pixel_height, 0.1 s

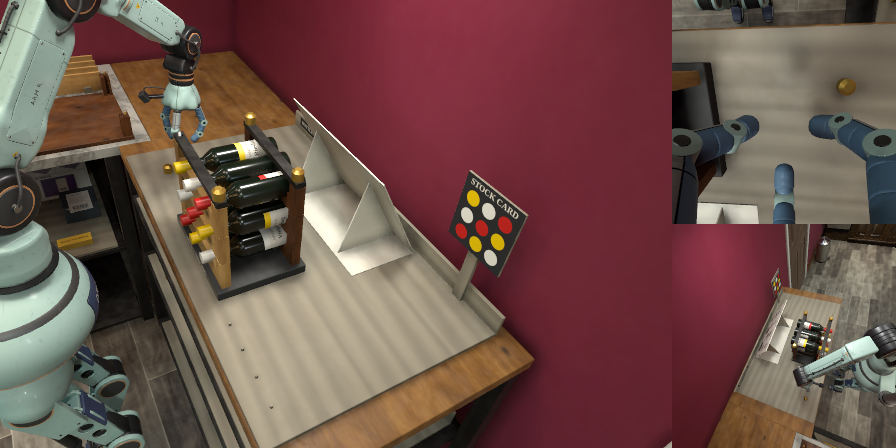R -334 697 1113, -6 99 -12, 1 12 99, 48, tips 0 -32 147, 28 16 146, -27 16 146. Base. Camera 868, 7 65 76, 99 -11 0

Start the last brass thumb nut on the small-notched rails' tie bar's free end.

R175141143506473500501t500500500i501500500m499500500 B500500500
